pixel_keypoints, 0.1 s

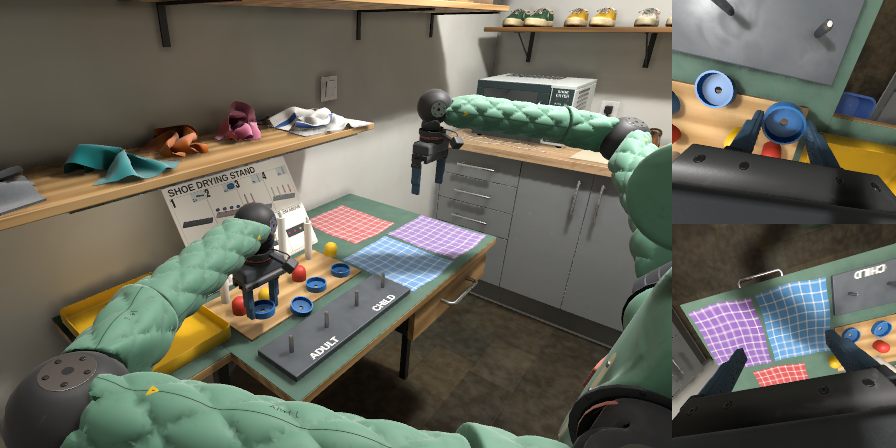R 252 -109 1181, 0 91 41, -67 31 -67, 110. L -166 188 973, 0 91 42, -67 31 -67, 55. Base. Camera 645, 0 -91 -42

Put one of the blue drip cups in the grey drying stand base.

R594375500 L429553470421634473445614469 B500500500
